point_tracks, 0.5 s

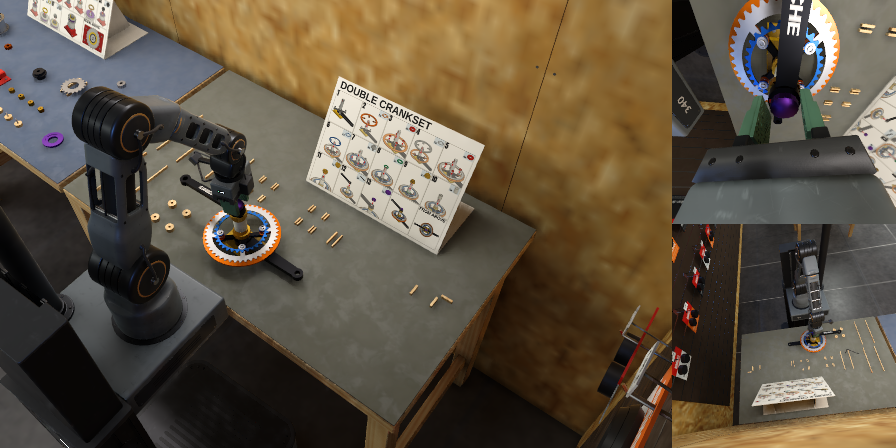R -234 -51 1469, 0 63 78, 35 -73 59, 38. Base. Camera 1273, 0 -63 -78
0: (228.0, 165.5, 1.376)
1: (229.3, 210.3, 1.452)
2: (240.4, 192.7, 1.487)
base: (0.000, 0.000, 0.000)

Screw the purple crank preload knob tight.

0: (228.1, 165.4, 1.375)
1: (242.3, 208.5, 1.455)
2: (228.1, 194.0, 1.483)
